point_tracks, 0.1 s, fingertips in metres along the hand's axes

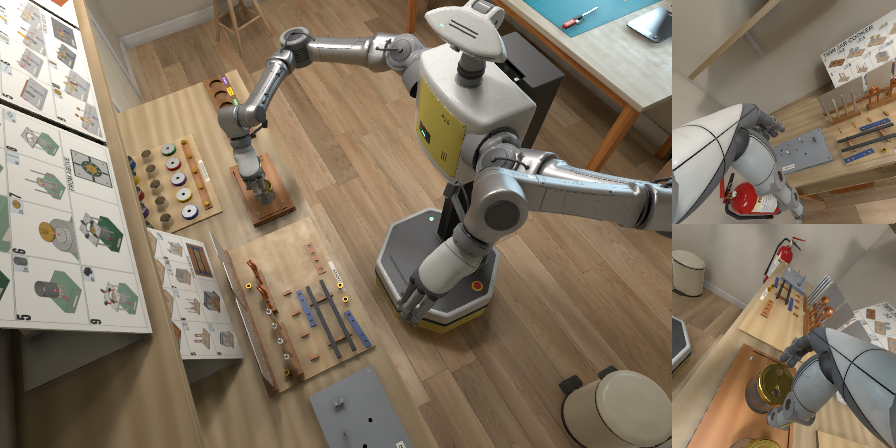R -248 -127 1412, 8 52 85, 25 82 -52, 76, tips 11 5 134, 26 97 136, 7 97 136, -10 43 71. L 174 127 816, 8 51 86, 77 -57 27, 104, tips 9 10 133, 25 -112 135, 6 -113 136, -11 -113 131. Base. Camera 2061, -8 -51 -85
0: (250.3, 160.9, 1.310)
1: (257.2, 173.3, 1.437)
2: (261.7, 195.7, 1.387)
3 thumb: (0.011, 0.005, 0.134)
4 index: (0.026, 0.097, 0.136)
5 middle: (0.007, 0.097, 0.136)
6 ring: (-0.010, 0.043, 0.071)
10: (433.9, 262.4, 0.713)
11: (449.4, 270.1, 0.832)
12: (402.8, 310.2, 0.799)
13 thumb: (0.009, 0.010, 0.133)
14 index: (0.025, -0.112, 0.135)
15 middle: (0.006, -0.113, 0.136)
16 ring: (-0.011, -0.113, 0.131)
base: (0.000, 0.000, 0.000)

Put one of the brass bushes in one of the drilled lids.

0: (248.8, 157.1, 1.294)
1: (255.8, 169.9, 1.422)
2: (260.4, 192.6, 1.372)
5 middle: (0.007, 0.098, 0.136)
10: (434.0, 262.4, 0.713)
11: (449.5, 270.1, 0.832)
12: (402.9, 310.2, 0.799)
13 thumb: (0.009, 0.010, 0.134)
15 middle: (0.007, -0.112, 0.135)
